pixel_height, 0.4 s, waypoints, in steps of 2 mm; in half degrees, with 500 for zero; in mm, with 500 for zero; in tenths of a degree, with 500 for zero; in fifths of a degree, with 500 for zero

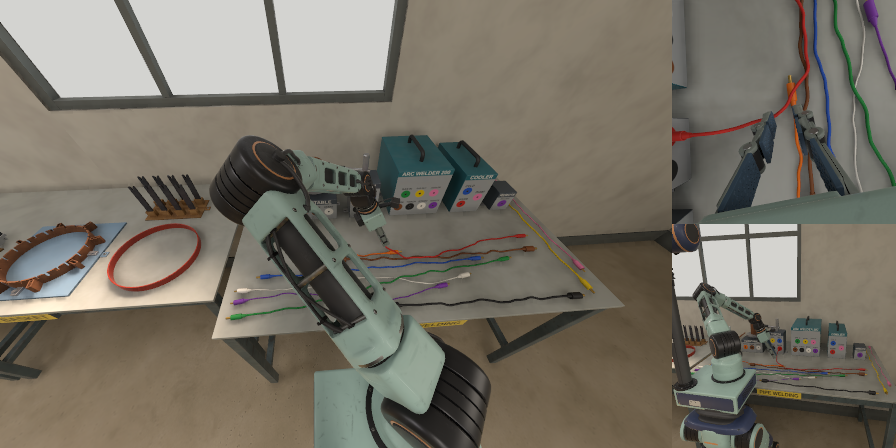R 169 615 526, 41 91 10, 23 0 -97, 26. Base. Head -4 46. Camera 1482, 0 72 70, 100 0 0

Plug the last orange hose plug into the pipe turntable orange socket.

R393240430500515499500 B500500499 E501500
